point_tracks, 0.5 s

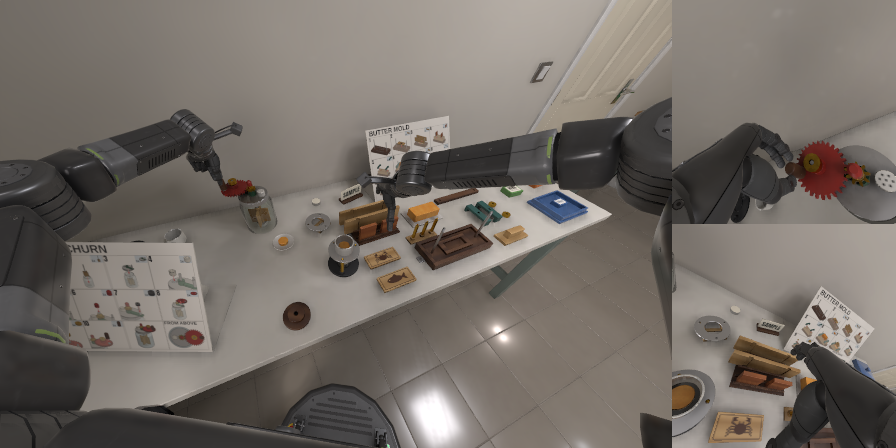R 142 -40 664, 0 69 72, -3 -72 69, 96, tips 15 -31 112, 21 125 112, 4 125 113, -13 126 109, -29 119 91. L -382 -149 727, 0 69 72, 57 59 -57, 18, tips 14 -29 125, 24 -62 126, 6 -61 125, -10 -43 56, -22 -42 51. Base. Head 7 46. Camera 652, 0 -69 -72
0: (390.3, 175.0, 0.577)
1: (386.8, 223.5, 0.623)
2: (379.7, 196.9, 0.704)
3: (0.015, -0.031, 0.112)
4: (0.021, 0.125, 0.112)
5: (0.004, 0.125, 0.113)
6: (-0.013, 0.126, 0.109)
7: (-0.029, 0.119, 0.091)
10: (201.6, 141.8, 0.641)
11: (218.9, 179.9, 0.717)
12: (215.7, 174.4, 0.738)
13: (0.014, -0.029, 0.125)
14: (0.024, -0.062, 0.126)
15: (0.006, -0.061, 0.125)
16: (-0.010, -0.043, 0.056)
17: (-0.022, -0.042, 0.051)
base: (0.000, 0.000, 0.000)
head: (0.124, 0.799)

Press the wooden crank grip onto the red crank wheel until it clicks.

0: (390.5, 175.0, 0.577)
1: (386.9, 223.5, 0.623)
2: (379.8, 196.9, 0.704)
3: (0.015, -0.032, 0.112)
4: (0.021, 0.126, 0.111)
7: (-0.029, 0.121, 0.087)
10: (197.7, 134.3, 0.645)
11: (215.7, 173.6, 0.718)
12: (211.9, 167.1, 0.745)
13: (0.015, -0.026, 0.125)
14: (0.023, -0.068, 0.125)
15: (0.006, -0.067, 0.125)
16: (-0.010, -0.040, 0.065)
17: (-0.021, -0.038, 0.058)
head: (0.124, 0.796)
